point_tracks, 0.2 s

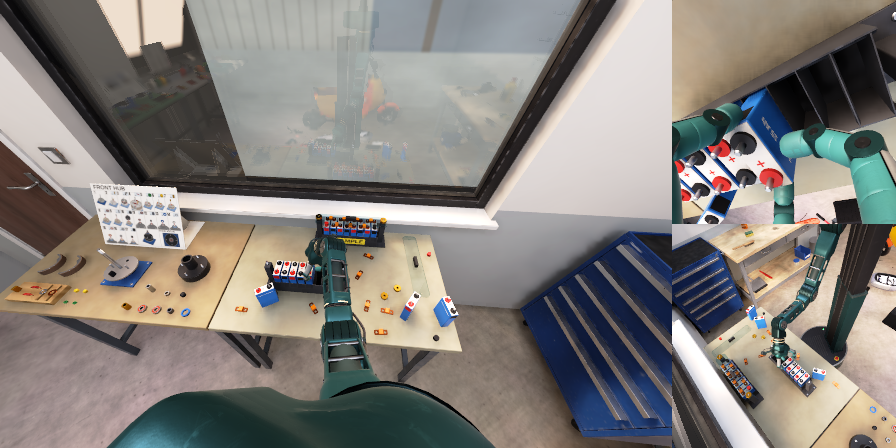R -81 179 886, -18 67 72, 43 71 -56, 48, tips 0 -45 152, 5 3 141, -40 23 152. Base. Head 34 46. Camera 1731, 0 -70 -72
0: (318.3, 250.7, 0.800)
1: (311.4, 261.4, 0.905)
2: (317.9, 275.7, 0.867)
3: (0.000, -0.045, 0.152)
4: (0.005, 0.003, 0.141)
5: (-0.040, 0.023, 0.152)
base: (0.000, 0.000, 0.000)
head: (0.599, 0.801)

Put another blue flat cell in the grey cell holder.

0: (318.5, 252.3, 0.805)
1: (312.2, 264.1, 0.906)
2: (317.3, 275.4, 0.876)
3: (0.000, -0.013, 0.142)
5: (-0.002, 0.001, 0.136)
